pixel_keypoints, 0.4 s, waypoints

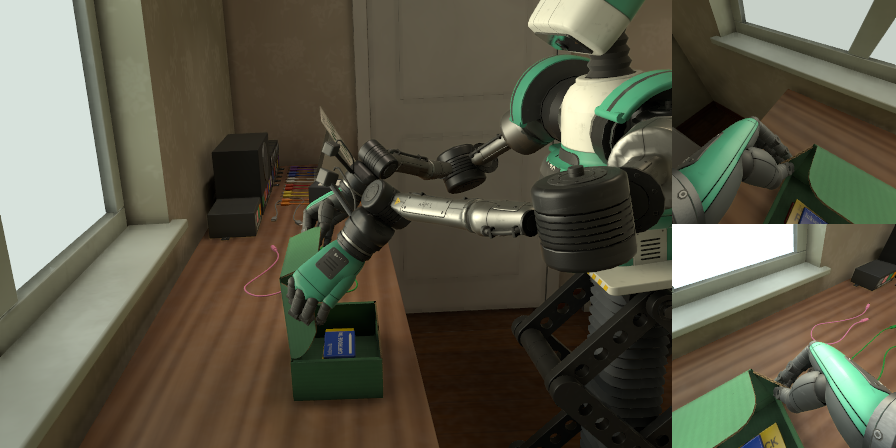R -53 50 1301, -29 92 -26, -65 1 76, 0, tips 15 37 124, 21 48 125, 5 50 124, -13 49 121, -28 49 109. L -57 127 1047, -28 61 74, 66 -44 61, 0, tips 15 -37 124, 19 -49 125, 3 -50 124, -12 -49 121, -27 -49 110. Base. Camera 1371, -5 -95 -30

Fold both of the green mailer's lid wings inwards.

R502464482476543486474543489t503530486i498485493m500493496r501496499l500501500 L501550527471608518466619516t504470486i500515493m501507496r500503499l500500500 B500500500
